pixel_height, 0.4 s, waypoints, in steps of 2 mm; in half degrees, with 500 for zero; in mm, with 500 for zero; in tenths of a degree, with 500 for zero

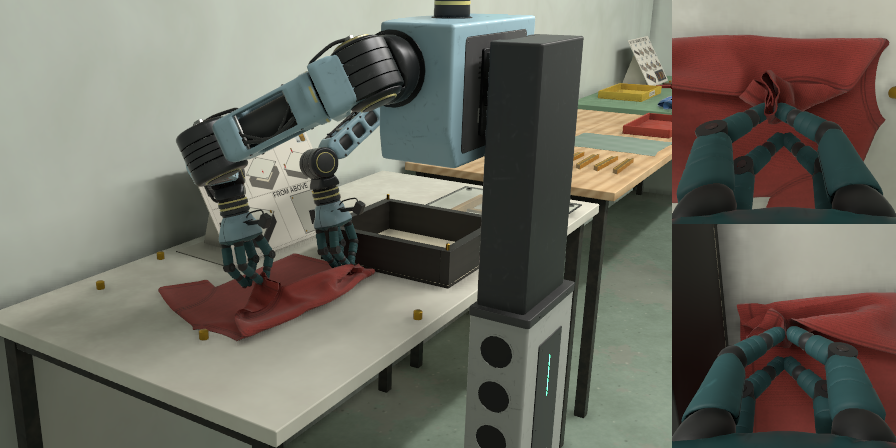R 13 607 1689, 23 96 -15, -57 0 -82, 0, tips 18 -6 132, 19 10 131, -19 5 132, -19 -5 132. L -168 586 1526, 22 96 -19, -65 0 -76, 0, tips 19 -3 129, 19 -19 130, -19 -5 132, -19 5 132. Base. Camera 1446, 0 30 96, 100 0 0

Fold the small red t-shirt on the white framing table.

R338265414493500491500t501518490i500476487m500476485r500524485 L247290415493509492500t499477482i500539475m500543461r500457461 B500500500
